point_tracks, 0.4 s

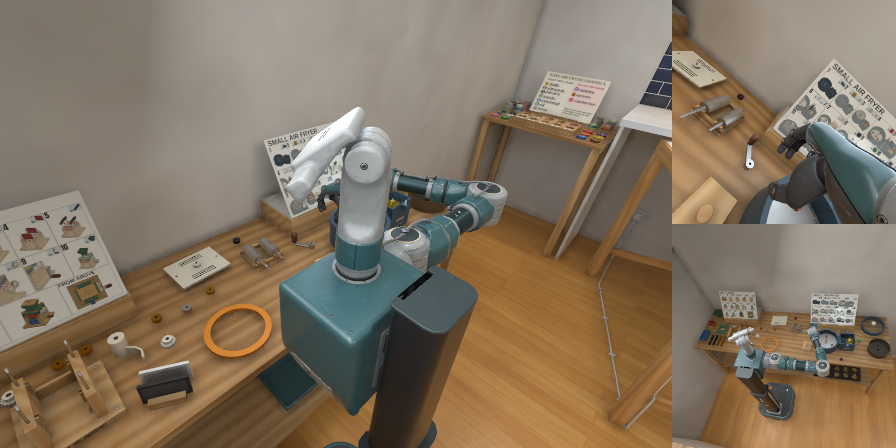R -21 -41 1199, -18 75 63, -76 -51 40, 43, tips 15 18 125, 24 76 126, 6 76 126, -10 40 66, -22 39 60. Base. Camera 815, 5 -83 -55
0: (335.0, 181.4, 1.123)
1: (335.8, 215.4, 1.187)
2: (321.8, 206.2, 1.212)
3: (0.015, 0.018, 0.125)
4: (0.024, 0.076, 0.126)
5: (0.006, 0.076, 0.126)
6: (-0.010, 0.040, 0.066)
7: (-0.022, 0.039, 0.060)
base: (0.000, 0.000, 0.000)

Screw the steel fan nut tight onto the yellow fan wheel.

0: (306.5, 188.8, 1.073)
1: (309.7, 224.5, 1.133)
2: (296.4, 214.8, 1.162)
5: (0.006, 0.076, 0.125)
7: (-0.021, 0.039, 0.060)
